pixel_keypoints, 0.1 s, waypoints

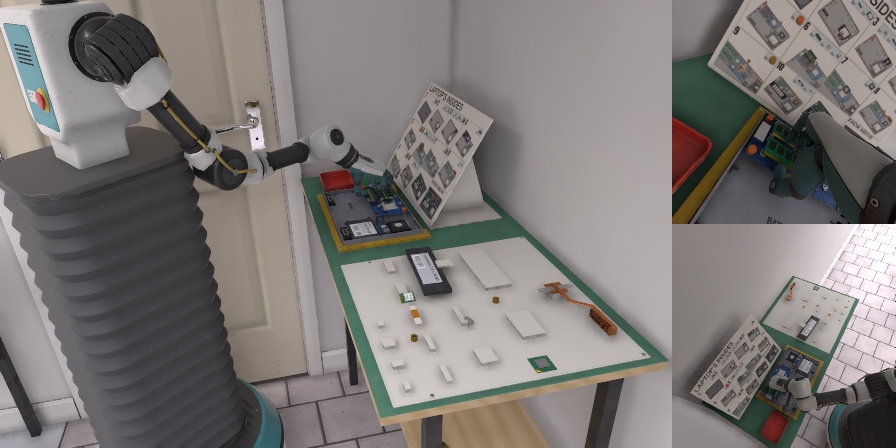R 108 -84 1509, 16 84 52, 96 -25 11, 21, tips 17 22 107, 17 72 107, 7 44 74, -10 40 66, -21 39 60. Base. Camera 642, -7 -89 -46

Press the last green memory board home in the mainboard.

R533394498530454498544448498t500500500i500500500m500500500r500500500l500500500 B499499500
